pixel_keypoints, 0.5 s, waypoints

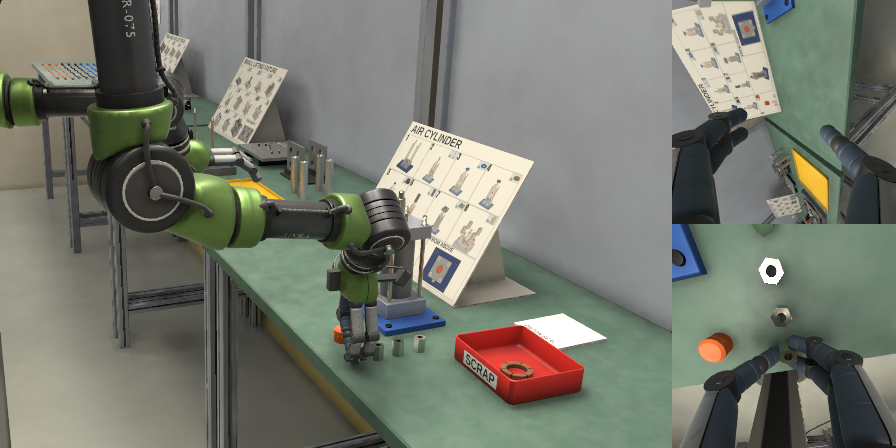R 27 192 1219, -4 95 30, 35 29 -89, 6, tips 0 -11 144, 12 13 146, -12 11 146. L -185 -59 1441, 65 42 63, -67 70 23, 80, tips 0 49 145, 12 -48 147, -12 -48 147. Base. Camera 569, 4 -95 -30

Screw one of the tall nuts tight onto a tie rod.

R558397483551510482556516486t500513495i500486494m500490496 L348405500380481500417419500t500500500i500500500m500500500 B500500500
